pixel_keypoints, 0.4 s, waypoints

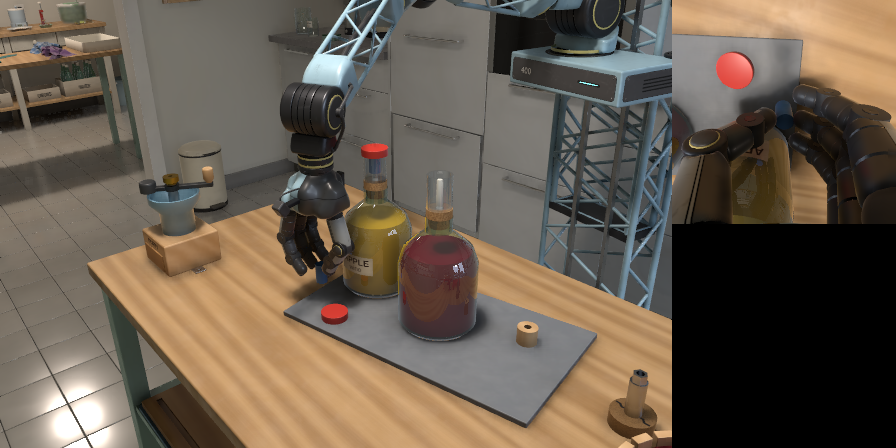R -28 66 1099, 3 90 44, -75 -27 60, 17, tips 0 -21 176, 30 17 177, 0 20 178, -30 17 177. Camera 600, -5 -91 -42

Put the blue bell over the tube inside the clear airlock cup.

R475335438483440446473435437t500502499i500500500m500496499r500500500
